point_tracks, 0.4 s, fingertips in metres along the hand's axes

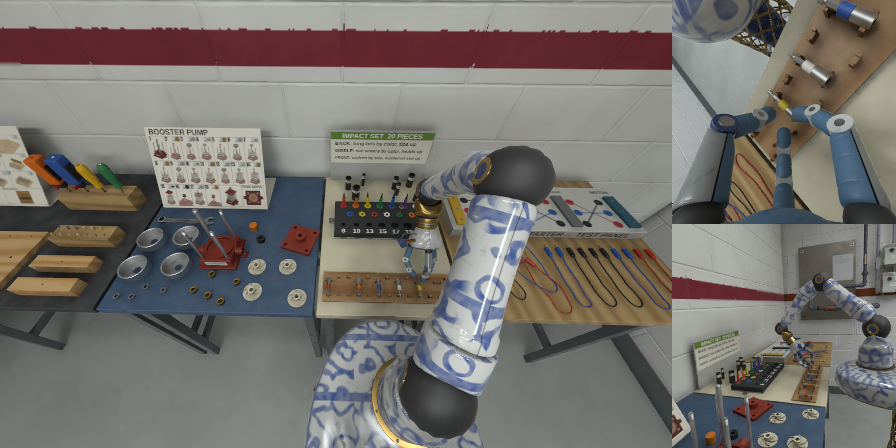R 257 153 739, -1 97 24, 2 -24 97, 22, tips 0 -19 147, 17 10 147, -16 9 147. Base. Camera 728, 0 -63 -78
0: (424.0, 235.5, 0.711)
1: (422.4, 276.7, 0.719)
2: (417.9, 270.6, 0.760)
3 thumb: (0.000, -0.019, 0.147)
4 index: (0.017, 0.010, 0.147)
5 middle: (-0.016, 0.009, 0.147)
base: (0.000, 0.000, 0.000)

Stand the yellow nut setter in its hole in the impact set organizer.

0: (424.0, 236.5, 0.712)
1: (422.5, 277.9, 0.719)
2: (417.9, 271.7, 0.760)
4 index: (0.017, 0.009, 0.147)
5 middle: (-0.017, 0.010, 0.147)
